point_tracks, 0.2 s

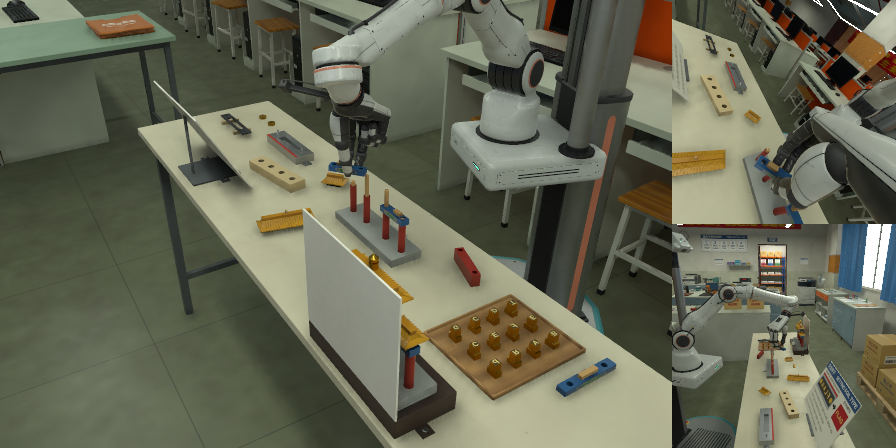R 33 -134 1366, 1 85 52, 36 -49 79, 15, tips 20 46 177, 34 82 178, 9 82 178, -14 61 80, -31 59 72. Base. Camera 781, -2 -86 -52
0: (350.2, 110.8, 1.303)
1: (347.1, 165.7, 1.352)
2: (352.6, 159.2, 1.379)
3: (0.020, 0.046, 0.177)
4: (0.034, 0.082, 0.178)
5: (0.009, 0.082, 0.178)
6: (-0.014, 0.061, 0.080)
7: (-0.031, 0.059, 0.072)
base: (0.000, 0.000, 0.000)

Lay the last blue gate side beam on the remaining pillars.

0: (353.3, 107.1, 1.313)
1: (350.8, 160.3, 1.368)
2: (355.3, 156.9, 1.382)
3: (0.021, 0.062, 0.172)
4: (0.032, 0.076, 0.176)
5: (0.008, 0.075, 0.175)
6: (-0.014, 0.062, 0.079)
7: (-0.030, 0.058, 0.073)
